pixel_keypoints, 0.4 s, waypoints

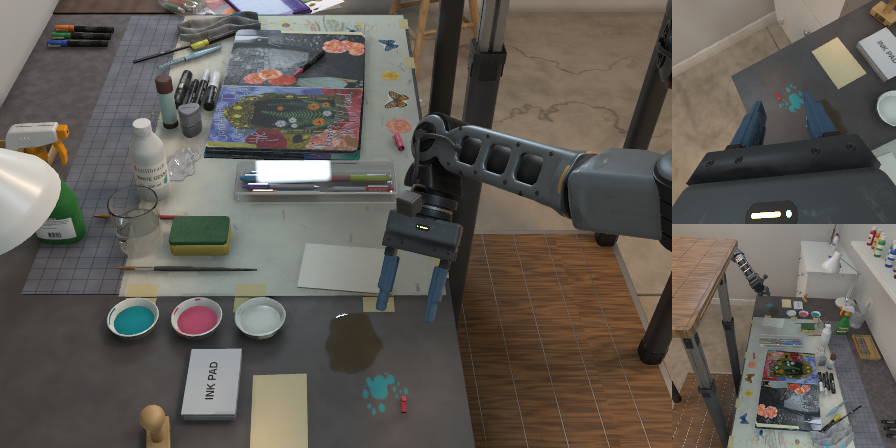R 93 110 1021, -23 97 0, -95 -22 23, 54. Camera 1643, 0 -74 -67

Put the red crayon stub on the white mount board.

R578596518595735512540723505
